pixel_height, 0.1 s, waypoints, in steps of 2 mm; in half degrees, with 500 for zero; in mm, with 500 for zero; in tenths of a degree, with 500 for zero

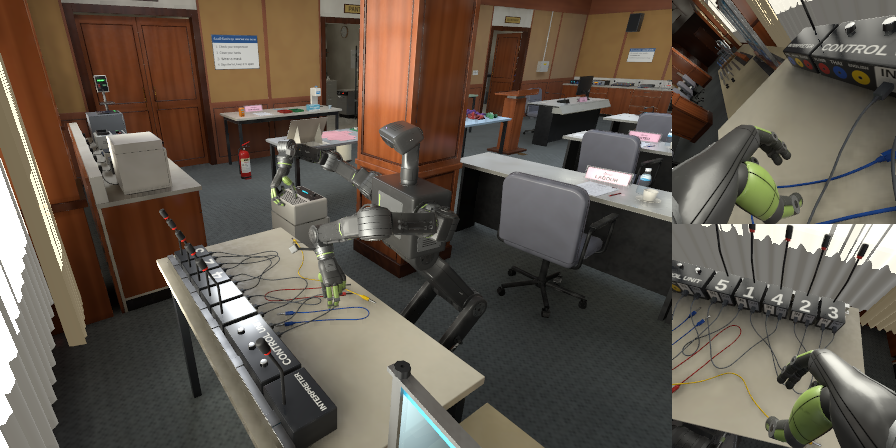R -200 564 1531, 47 87 -18, -84 37 -40, 44, tips 15 17 124, 24 76 125, 7 77 125, -10 41 66, -21 39 60. L -27 757 1090, 1 100 0, -38 0 93, 45, tips 15 -17 124, 24 -76 125, 6 -77 125, -10 -40 66, -21 -39 59. Base. Camera 1642, 0 40 91, 100 0 0

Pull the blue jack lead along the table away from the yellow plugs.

R289198540500500500501t500499500m500501500r500500500l500500500 L329297444500500500499t500500500i500500500m500500500l500500500 B434490573
